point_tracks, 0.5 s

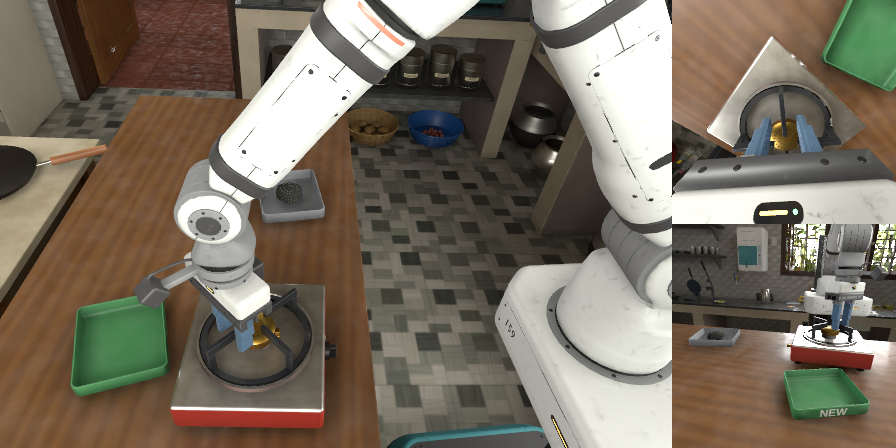R -137 144 630, -5 75 66, -72 -49 50, 34. Base. Camera 642, 5 -75 -66
0: (224.4, 269.2, 0.551)
1: (246.0, 342.7, 0.617)
2: (221.5, 318.4, 0.644)
base: (0.000, 0.000, 0.000)

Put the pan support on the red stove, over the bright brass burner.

0: (237.6, 231.9, 0.512)
1: (276.8, 331.0, 0.561)
2: (217.2, 275.8, 0.621)
